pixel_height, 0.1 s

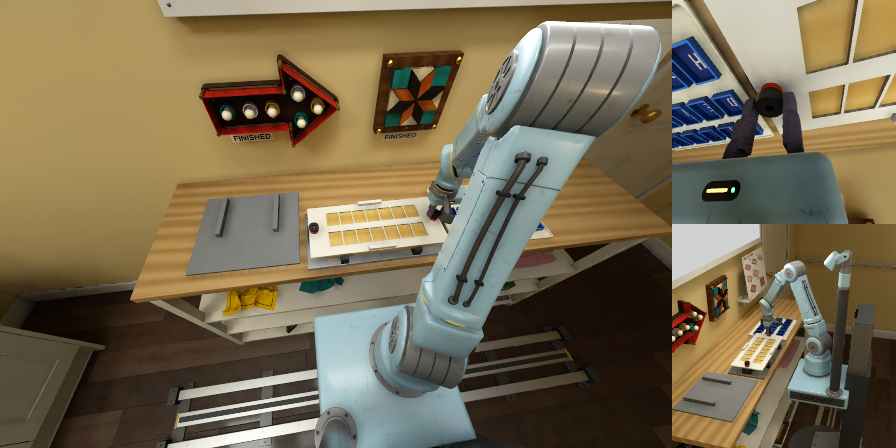R 296 536 442, 0 100 -1, -100 -1 -8, 29. Base. Camera 614, 0 80 60, 100 0 0

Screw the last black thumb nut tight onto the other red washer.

R431210078500559500471 B500500500
